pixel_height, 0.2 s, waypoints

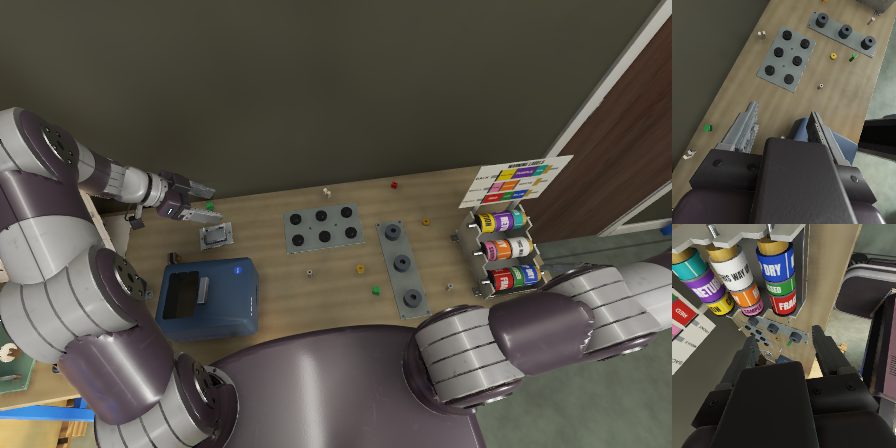R 514 738 292, -56 74 38, 16 54 -82, 75. L -296 627 448, 59 76 27, 41 1 -91, 69. Base. Camera 904, 0 85 53, 100 0 0

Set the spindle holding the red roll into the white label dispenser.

R555285179500499501500 L210204277 B500500500
